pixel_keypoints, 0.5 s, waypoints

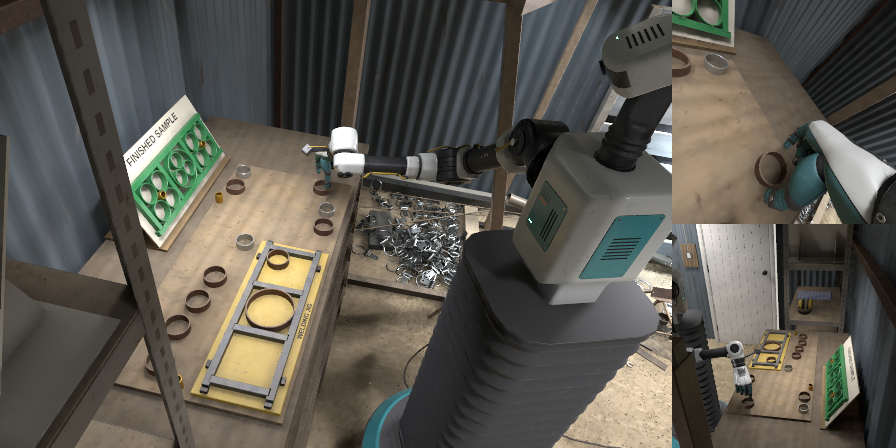R -42 -149 1503, -9 74 66, -32 -65 68, 45, tips 15 5 124, 15 88 125, 6 43 74, -10 41 65, -22 39 60. Base. Camera 959, 9 -75 -66

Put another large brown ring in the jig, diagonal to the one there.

R490383509490440507484420511t500501500i500500500m500500500r500500500l500500499 B500500500
